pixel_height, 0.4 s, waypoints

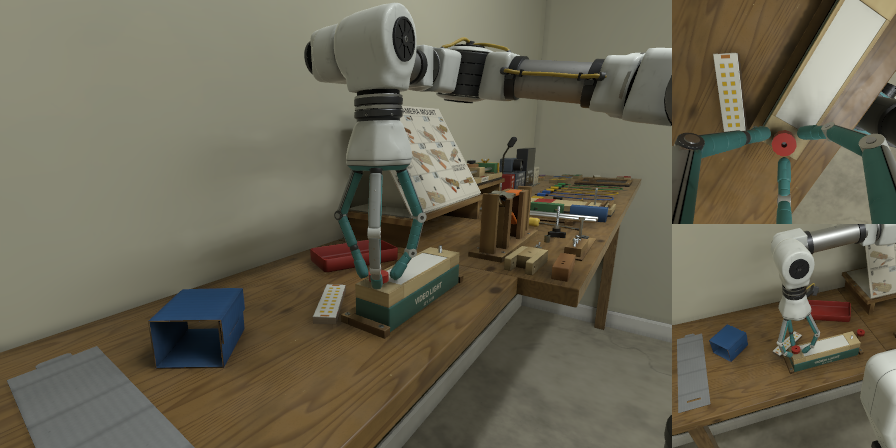R 53 182 477, 0 100 0, 76 0 -65, 35, tips 0 -24 200, 21 12 199, -20 12 199. Camera 256, -1 22 97, 100 3 0

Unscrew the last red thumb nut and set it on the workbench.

R378273074500628500491t500505500i496498500m503498500
